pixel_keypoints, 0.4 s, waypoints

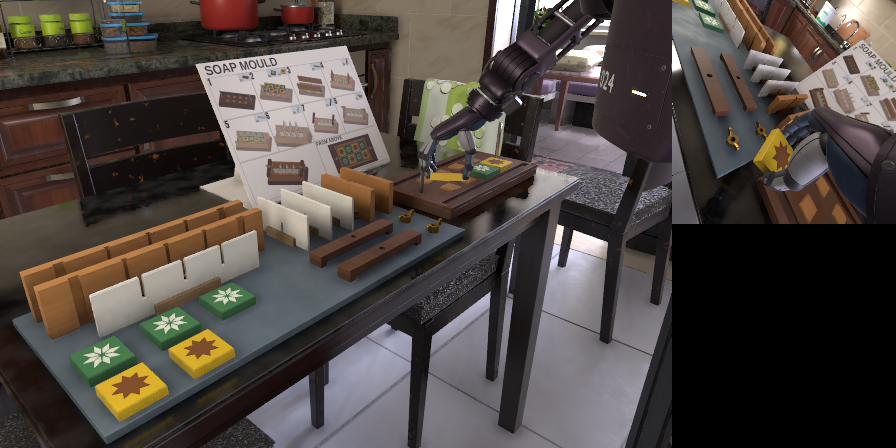R 196 -91 924, 0 93 37, -97 -8 21, 49, tips 12 9 104, 18 70 105, 3 70 105, -11 64 102, -23 66 92. Base. Camera 1166, -1 -91 -42

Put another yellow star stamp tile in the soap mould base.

R632315590639412586613405595t501515499i500492499m500495499r500500500l500501500 B500500500
